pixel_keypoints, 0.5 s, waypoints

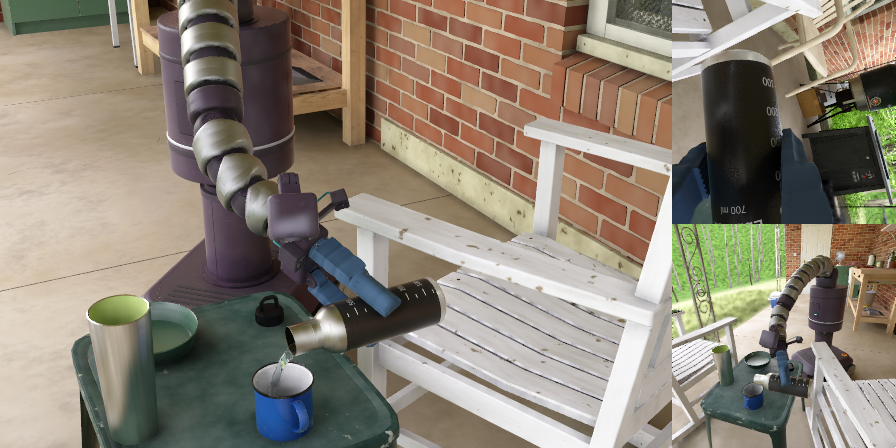R 71 116 1254, 73 57 -37, 13 -66 -74, 70. Camera 1233, -1 -91 -42

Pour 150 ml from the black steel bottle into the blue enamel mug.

R486546499544642496553593501
